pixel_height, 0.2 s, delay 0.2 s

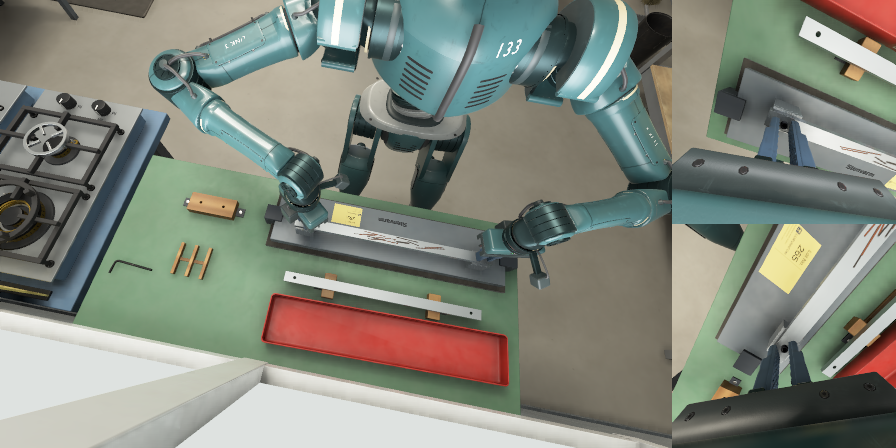R -33 674 261, 0 100 0, 61 0 -79, 15. L 391 674 182, -1 100 -1, -100 -1 2, 15. Base. Camera 770, 6 93 35, 100 -6 0

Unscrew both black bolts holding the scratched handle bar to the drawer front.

R304219096500611500500 L485255095499611499500 B500500500
